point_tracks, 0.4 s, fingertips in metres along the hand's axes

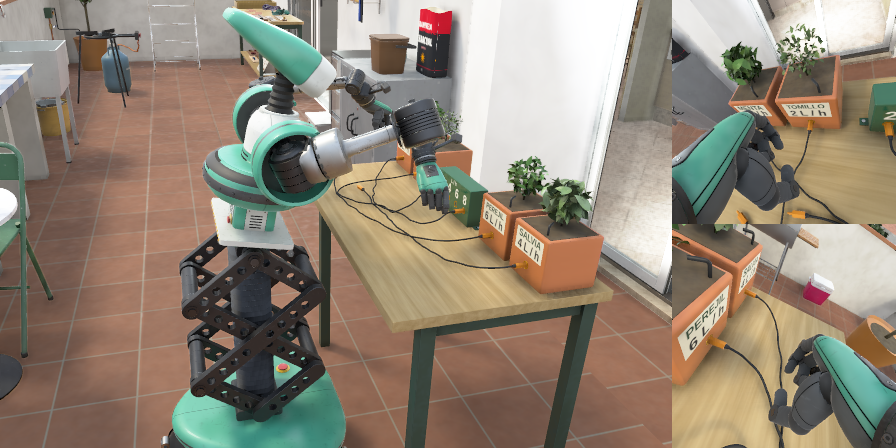R 289 -34 1643, 17 89 43, 13 42 -90, 12, tips 18 28 106, 17 67 107, 6 43 74, -10 41 66, -21 39 60. L 165 -289 1982, 13 95 29, -64 30 -70, 12, tips 18 -28 107, 17 -66 108, 7 -43 75, -10 -40 66, -21 -39 59. Base. Camera 758, 1 -91 -42
0: (436.1, 170.3, 1.591)
1: (438.5, 208.3, 1.657)
2: (441.9, 212.9, 1.628)
3 thumb: (0.018, 0.028, 0.106)
4 index: (0.017, 0.067, 0.107)
5 middle: (0.006, 0.043, 0.074)
6 ring: (-0.010, 0.041, 0.066)
7 little: (-0.021, 0.039, 0.060)
10: (380.7, 99.6, 1.948)
11: (381.9, 137.0, 1.971)
12: (387.5, 135.1, 1.993)
13 thumb: (0.018, -0.028, 0.107)
14 index: (0.017, -0.066, 0.108)
15 middle: (0.007, -0.043, 0.075)
16 ring: (-0.010, -0.040, 0.066)
17 little: (-0.021, -0.039, 0.059)
base: (0.000, 0.000, 0.000)

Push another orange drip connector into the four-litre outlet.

0: (435.9, 170.1, 1.591)
1: (438.4, 208.1, 1.658)
2: (441.8, 212.8, 1.629)
7 little: (-0.021, 0.039, 0.059)
10: (380.5, 99.6, 1.948)
11: (381.7, 137.0, 1.971)
12: (387.4, 135.0, 1.994)
13 thumb: (0.018, -0.027, 0.106)
14 index: (0.017, -0.067, 0.108)
15 middle: (0.007, -0.043, 0.074)
17 little: (-0.022, -0.039, 0.059)
base: (-0.010, 0.081, 0.002)
